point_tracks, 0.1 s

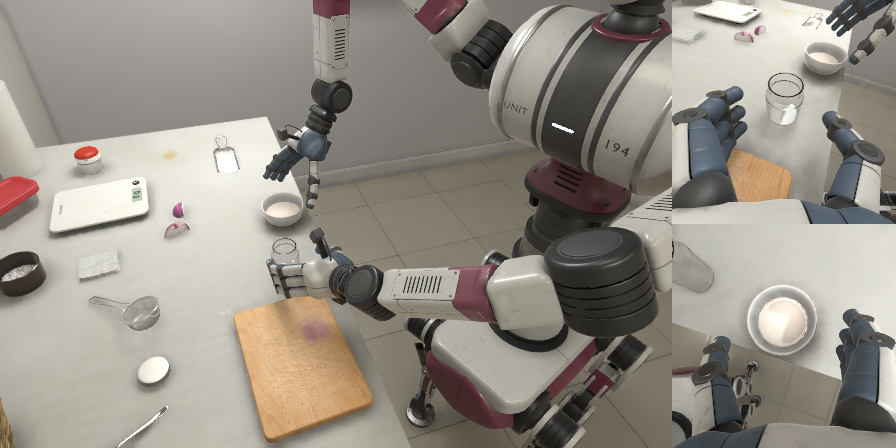R -104 -86 1096, -41 87 27, -63 -49 60, 126, tips 0 -75 145, 23 73 147, 0 73 147, -23 73 147. L -73 76 917, -57 -14 81, 78 -40 48, 91, tips 0 56 145, 23 -53 147, 0 -53 147, -23 -53 147. Camera 706, 0 -77 -64
0: (310.8, 139.8, 1.063)
1: (309.4, 200.6, 1.052)
2: (273.9, 173.5, 1.141)
3: (0.000, -0.075, 0.145)
4: (0.023, 0.073, 0.147)
5: (0.000, 0.073, 0.147)
6: (-0.023, 0.073, 0.147)
10: (332.5, 275.4, 0.820)
11: (320.5, 249.4, 0.944)
12: (274.4, 273.9, 0.890)
13: (0.000, 0.056, 0.145)
14: (0.023, -0.053, 0.147)
15: (0.000, -0.053, 0.147)
16: (-0.023, -0.053, 0.147)

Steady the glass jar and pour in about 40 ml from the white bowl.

0: (310.4, 142.0, 1.064)
1: (308.9, 202.7, 1.053)
2: (273.4, 175.4, 1.141)
10: (330.8, 274.9, 0.827)
11: (318.7, 249.2, 0.951)
12: (272.9, 273.9, 0.897)
14: (0.023, -0.054, 0.147)
15: (0.000, -0.054, 0.147)
16: (-0.023, -0.054, 0.147)
